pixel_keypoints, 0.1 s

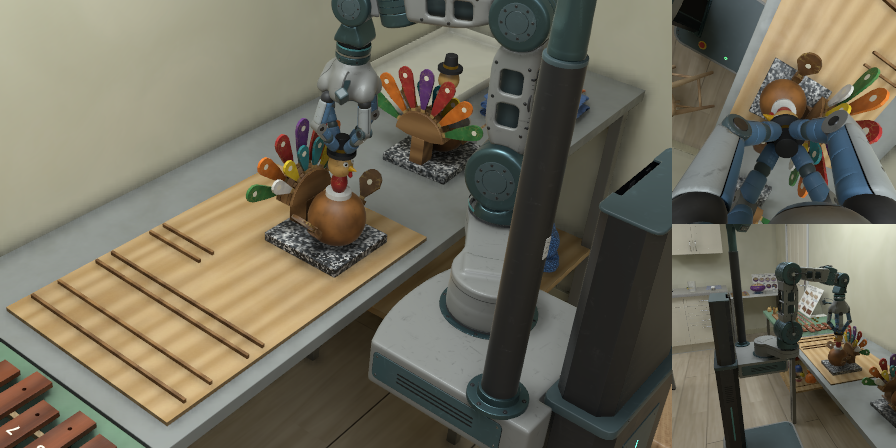R 14 -149 1784, -9 82 56, -57 -50 65, 22, tips 0 -17 157, 21 0 155, 0 23 157, -20 0 156. Base. Camera 1114, 6 -83 -56

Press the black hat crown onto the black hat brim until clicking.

R513283500512379502502368498t500499500i501500500m500501500r499500500 B500500500
